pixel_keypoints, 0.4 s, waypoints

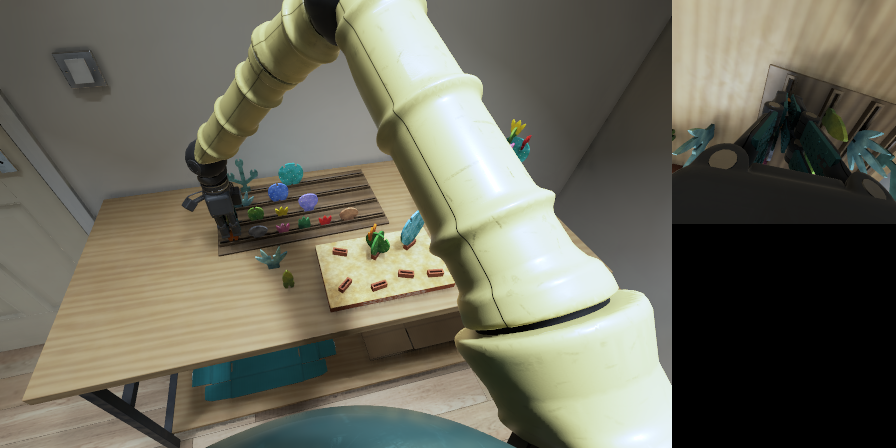R -286 15 885, 0 70 71, -26 -69 68, 5. Base. Camera 702, 0 -70 -71

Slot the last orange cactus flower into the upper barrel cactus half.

R394437447406495455404488450 B500500500
